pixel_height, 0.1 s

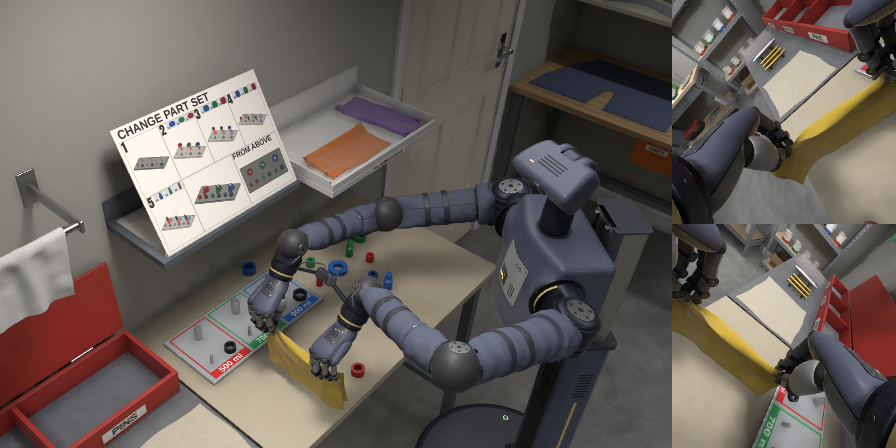R -104 1278 1205, 1 100 1, -58 1 -81, 0, tips 16 38 125, 21 50 126, 4 47 125, -12 47 122, -27 49 110. L 27 1279 1085, 1 100 1, 75 -1 66, 0, tips 15 -45 122, 22 -56 126, 5 -53 124, -13 -48 122, -27 -50 109. Base. Camera 1431, 3 62 79, 100 -4 0

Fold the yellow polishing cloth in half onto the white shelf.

R271328154500500500501t505540477i497476488m501488493r500500500l500500500 L324368152t505468481i497523490m500510495r500499500l500499500 B500500500
